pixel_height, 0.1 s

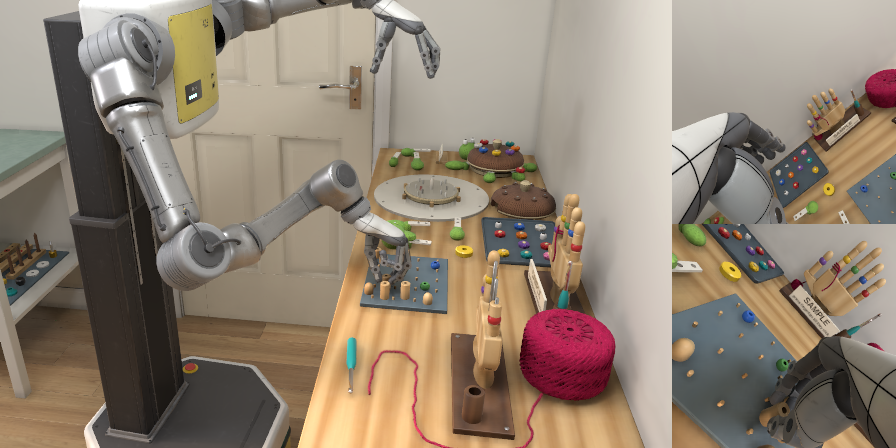R 105 687 1185, -1 98 -17, 100 0 -6, 11, tips 16 38 134, 26 65 135, 7 64 135, -11 44 69. L 141 292 1377, 0 100 0, -98 0 22, 104, tips 9 10 133, 25 -112 135, 6 -113 135, -11 -113 131. Base. Camera 731, 0 43 90, 100 0 0

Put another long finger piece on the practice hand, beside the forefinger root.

R385271054500500500489t501514495i498493498m500494497r500500497 L401069440500500500500 B500500500
